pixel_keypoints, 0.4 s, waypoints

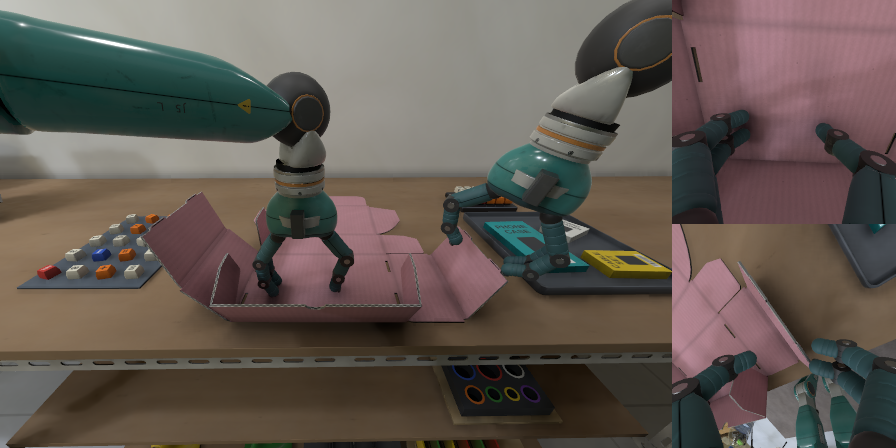R 196 42 343, -21 78 59, 81 47 -35, 54, tips 0 -37 135, 12 36 135, -12 33 133. L -45 88 378, -1 88 47, 100 2 0, 73, tips 0 44 145, 12 -46 146, -12 -46 146. Base. Head 0 28. Camera 273, 0 -88 -47

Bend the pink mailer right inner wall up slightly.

R692412555613510540662547547i500500501m500494502 L462493526499599519435598520t500502501i500501501m500501501 B500500500 E503499
